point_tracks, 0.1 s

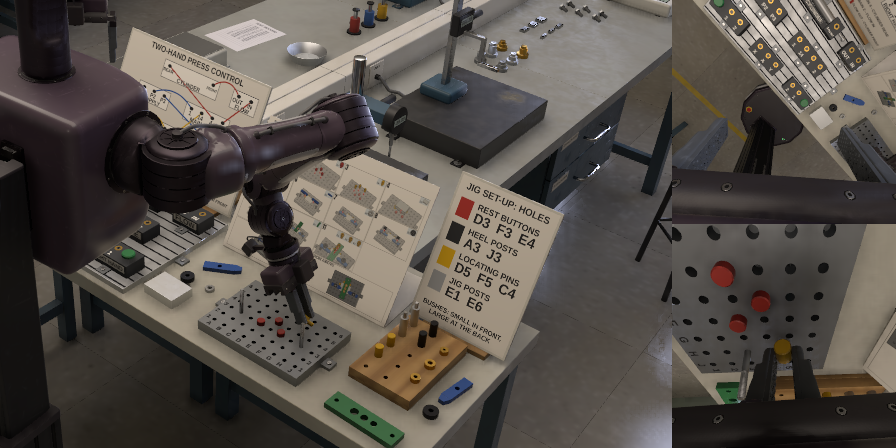R -61 175 1889, 29 90 33, 54 -44 72, 15. L -480 -317 1841, -8 82 57, 99 -1 16, 110. Base. Camera 1274, 8 -82 -57
0: (284.2, 258.6, 1.850)
1: (298.3, 318.7, 1.877)
2: (308.4, 309.6, 1.902)
10: (74.0, -7.8, 1.773)
11: (114.0, 53.9, 1.852)
12: (42.4, 52.9, 1.831)
base: (0.000, 0.000, 0.000)

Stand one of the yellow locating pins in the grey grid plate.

0: (292.6, 259.0, 1.839)
1: (299.1, 317.5, 1.880)
2: (307.4, 310.2, 1.900)
10: (74.6, -7.6, 1.773)
11: (114.5, 54.1, 1.851)
12: (42.9, 53.0, 1.830)
